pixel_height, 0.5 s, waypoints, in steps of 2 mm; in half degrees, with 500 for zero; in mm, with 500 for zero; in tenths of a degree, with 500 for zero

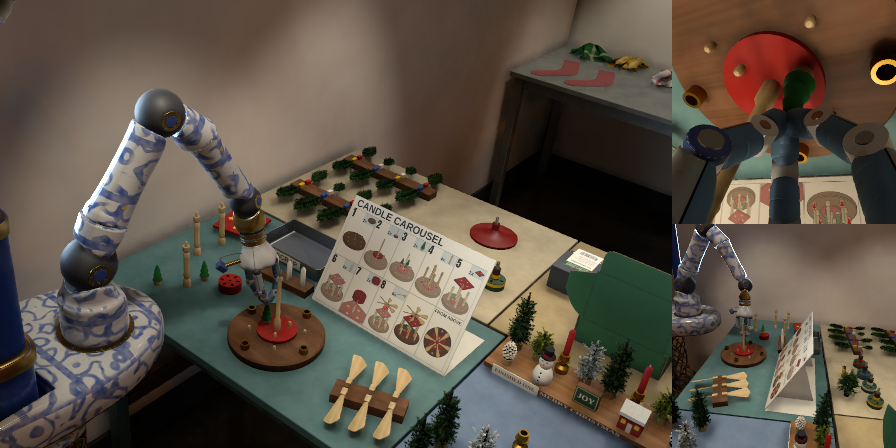R -76 1086 1460, 23 96 -15, 7 14 99, 0, tips 0 -4 147, 6 5 146, -6 4 146. Base. Camera 1937, 4 51 86, 100 -9 0

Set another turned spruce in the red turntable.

R264294429500500500500t500492498i504501498m496501498 B500500500
